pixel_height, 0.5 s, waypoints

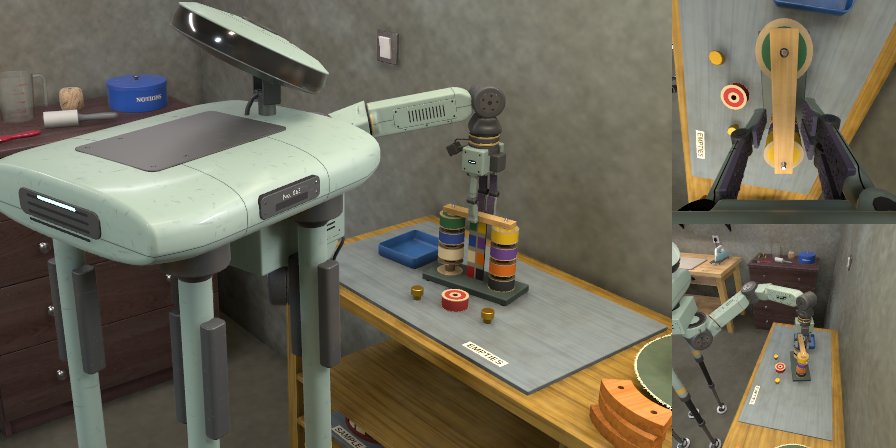R 307 678 1775, 0 100 0, 65 0 76, 41. Base. Camera 866, 0 37 93, 100 0 0

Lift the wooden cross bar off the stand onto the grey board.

R479210187500500501479 B500500500
